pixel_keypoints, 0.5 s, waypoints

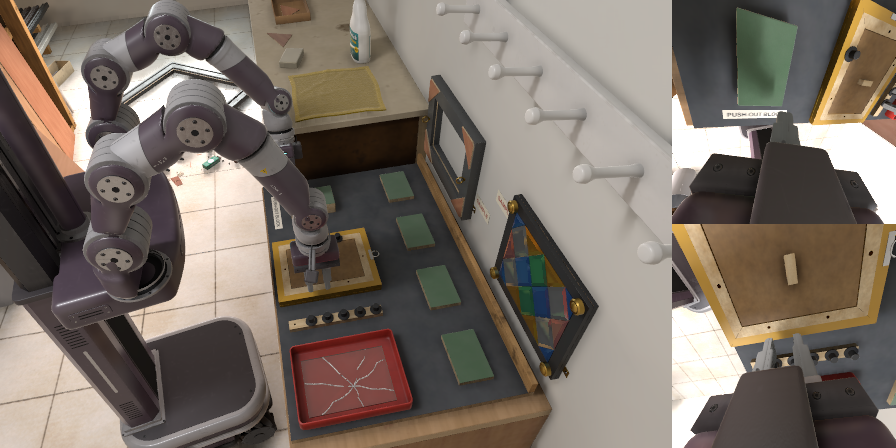R -39 129 1074, 5 70 71, 98 -16 9, 27. L -121 -92 1252, 10 89 44, 15 42 -89, 0. Base. Camera 923, -5 -71 -71

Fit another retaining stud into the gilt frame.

R468576459462632462484626462 L445378500452447500452443500
